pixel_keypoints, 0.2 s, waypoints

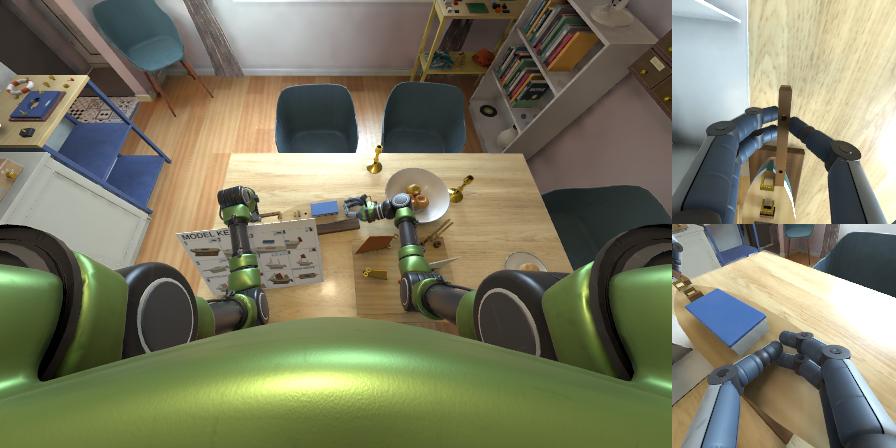R 50 -83 957, -67 -30 67, 64 -70 32, 0, tips 0 -10 144, 12 4 146, -12 -3 140. L -333 -35 940, 0 47 88, -14 -87 47, 6, tips 0 11 145, 12 -12 146, -12 -11 146. Base. Head 0 66. Camera 1732, 0 -41 -91

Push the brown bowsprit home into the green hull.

R532483507510474508513469508t500501499i500500500m500511505 L412462500422484497422488503t500469481i500525487m500526485 B500500500
